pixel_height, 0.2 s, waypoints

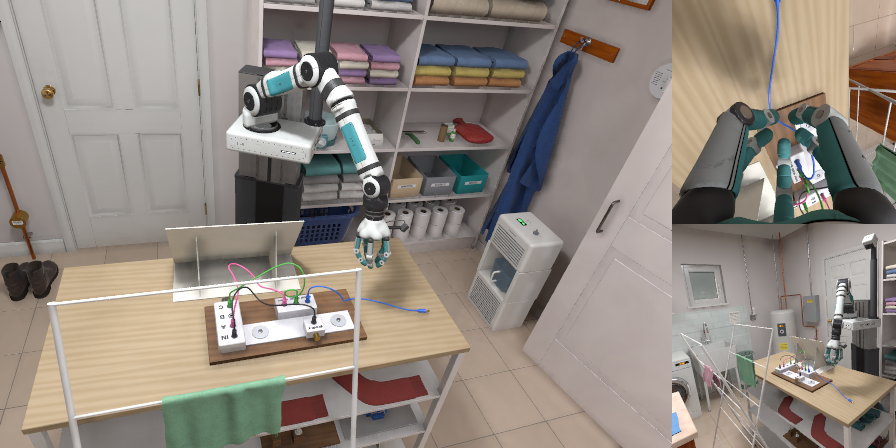R 229 916 1115, 9 96 -27, -79 -10 -60, 29, tips 0 -23 146, 21 -7 147, 13 18 147, -13 18 147, -22 -7 147. Base. Camera 1096, 7 57 82, 99 -12 0

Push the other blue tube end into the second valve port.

R371261179500500500501t500500500i500500500m500501500r500500500l500500500 B471560501
